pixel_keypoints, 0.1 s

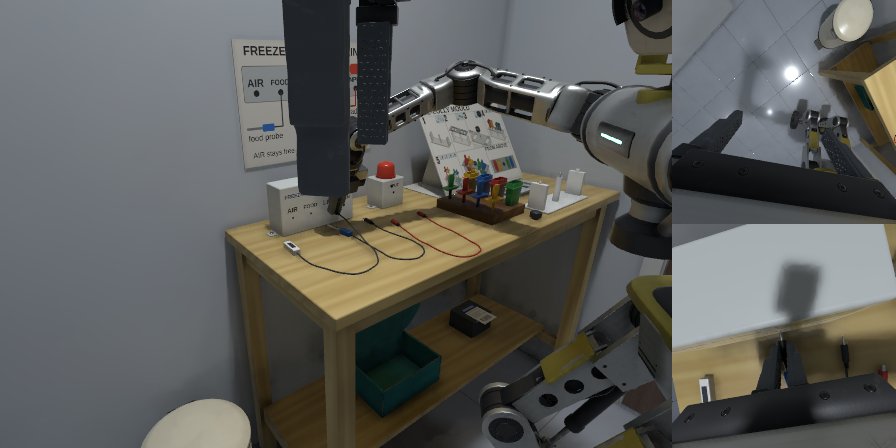R -3 -40 989, -21 76 62, 81 -22 55, 9. L 10 -45 214, 2 93 37, 25 -36 90, 110. Base. Camera 382, -2 -93 -37

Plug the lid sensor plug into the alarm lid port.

R507414505493476507499473502 B500500500
